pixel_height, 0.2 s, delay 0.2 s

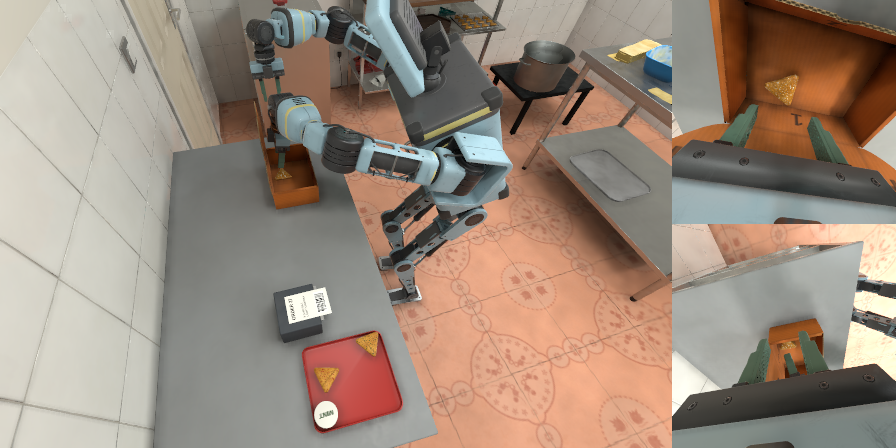R -235 691 1086, 5 98 -21, 97 0 24, 40. L -206 807 892, -18 98 -4, 22 0 -98, 69. Base. Camera 911, 0 81 59, 100 1 0

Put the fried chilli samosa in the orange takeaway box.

R271096220500500500500 L282173125500504500510 B500500500
